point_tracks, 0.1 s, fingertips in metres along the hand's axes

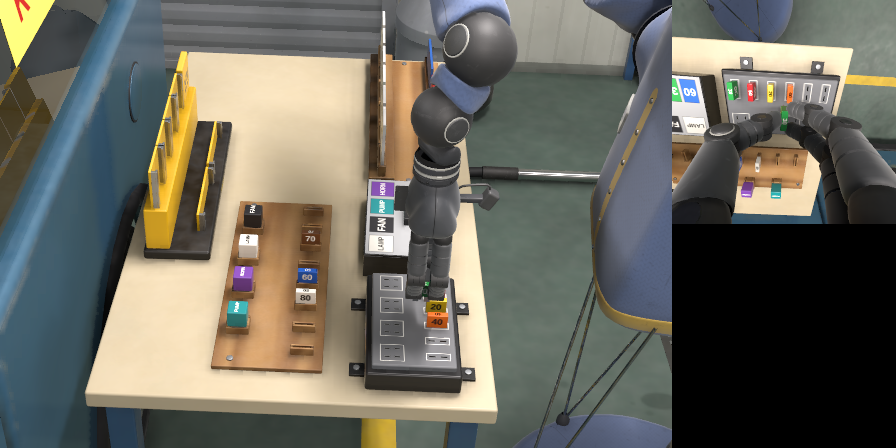R 121 79 1509, -4 80 59, -4 59 -80, 2, tips 0 -13 175, 15 12 178, -15 12 178. Camera 1067, 3 -81 -59
0: (430.6, 209.6, 1.438)
1: (422.6, 275.2, 1.518)
2: (423.0, 285.3, 1.500)
3 thumb: (0.000, -0.013, 0.175)
4 index: (0.015, 0.012, 0.178)
5 middle: (-0.015, 0.012, 0.178)

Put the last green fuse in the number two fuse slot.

0: (447.6, 235.4, 1.415)
1: (438.7, 301.5, 1.494)
2: (439.3, 311.0, 1.478)
3 thumb: (0.000, 0.018, 0.157)
4 index: (0.015, -0.013, 0.164)
5 middle: (-0.015, -0.015, 0.164)
